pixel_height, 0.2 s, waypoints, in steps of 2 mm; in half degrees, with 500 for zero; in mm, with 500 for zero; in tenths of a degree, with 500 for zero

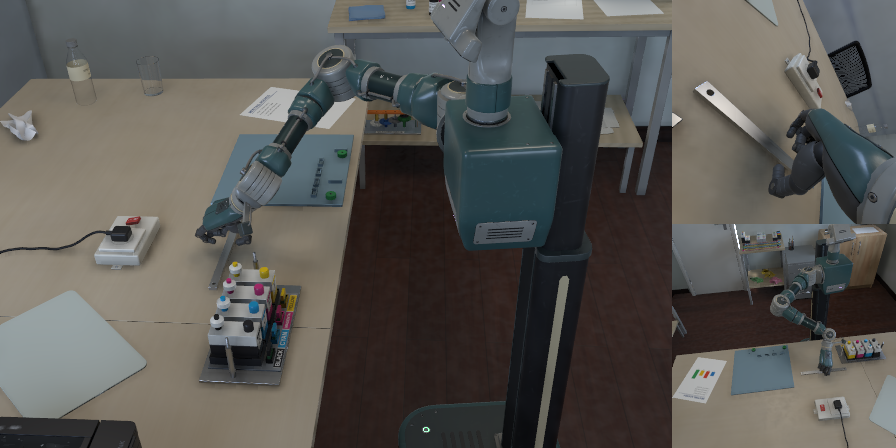R -297 1000 1376, 3 96 29, -99 -1 11, 29, tips 16 16 108, 16 76 108, 6 44 74, -10 40 66, -21 39 59. Base. Camera 1768, -3 57 82, 100 5 0

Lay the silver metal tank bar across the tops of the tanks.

R226243384500500500494t500502498i500499499m500500500r500500500l500500500 B500500500
